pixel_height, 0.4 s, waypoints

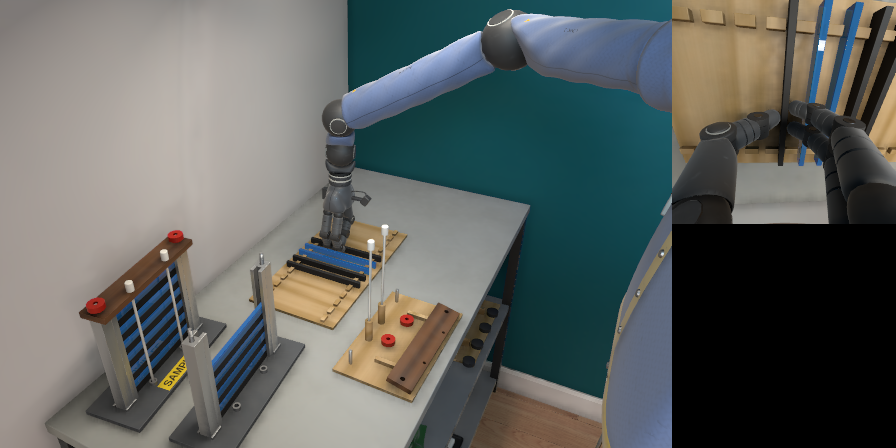R -9 873 1346, -3 100 -6, -47 -7 -88, 10, tips 0 -17 175, 15 15 178, -15 16 177. Base. Camera 907, -1 52 86, 100 2 0

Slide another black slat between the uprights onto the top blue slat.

R338242031500500500503t500498501i500501501m500502501 B500500500
